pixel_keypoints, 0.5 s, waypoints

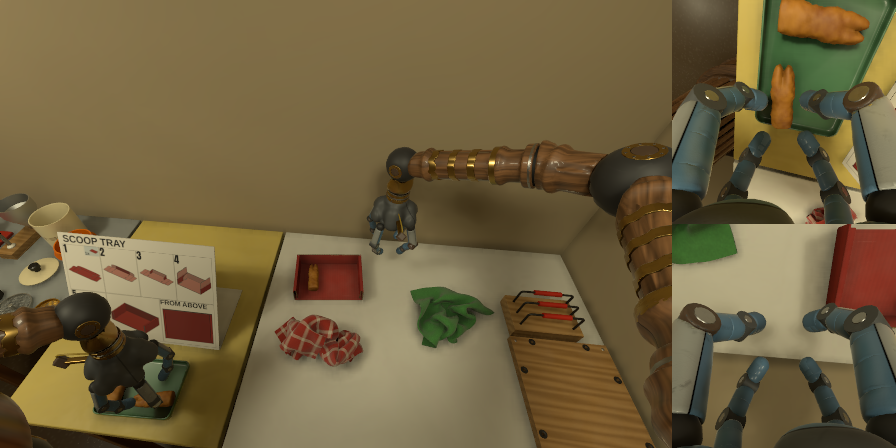R 160 54 956, 0 70 72, -71 -51 49, 63, tips 0 -41 179, 41 0 179, 0 42 179, -40 0 178. L -439 379 728, 1 77 63, -77 -39 50, 55, tips 0 37 179, 37 0 179, 0 -37 179, -37 0 179. Base. Camera 863, 0 -69 -72

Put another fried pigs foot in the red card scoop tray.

R557483500563537497540513502t500500500i500500500m500500500r500500500 L293711522307735517321770508t500502500i501500500m500498500r498500500 B500500500
